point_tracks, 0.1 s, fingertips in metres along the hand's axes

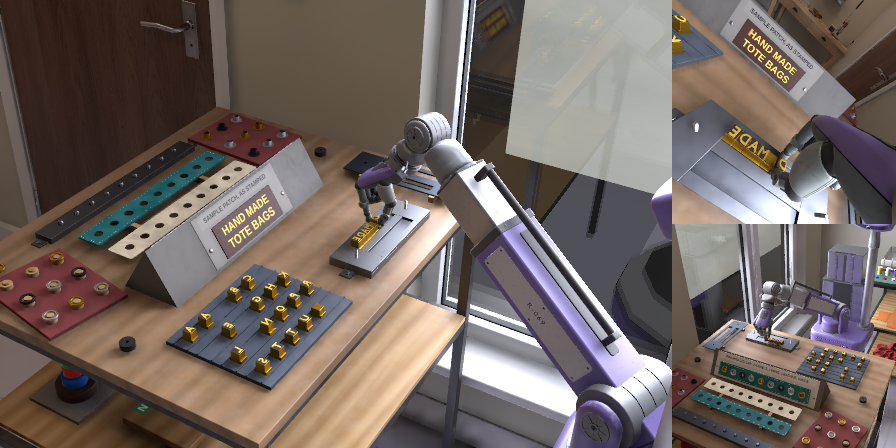R 80 -11 1803, 8 86 51, -85 -21 48, 0, tips 15 36 121, 16 64 122, 7 32 70, -8 29 64, -17 31 57. Base. Camera 1021, 1 -83 -55
0: (371.7, 163.7, 1.741)
1: (379.4, 218.4, 1.798)
2: (370.7, 216.3, 1.807)
3 thumb: (0.015, 0.036, 0.121)
4 index: (0.016, 0.064, 0.122)
5 middle: (0.007, 0.032, 0.070)
6 ring: (-0.008, 0.029, 0.064)
7 little: (-0.017, 0.031, 0.057)
base: (0.000, 0.000, 0.000)

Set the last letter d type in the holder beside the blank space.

0: (376.9, 166.8, 1.738)
1: (380.2, 220.7, 1.799)
2: (371.3, 217.8, 1.808)
3 thumb: (0.017, 0.049, 0.117)
4 index: (0.017, 0.051, 0.119)
6 ring: (-0.008, 0.029, 0.063)
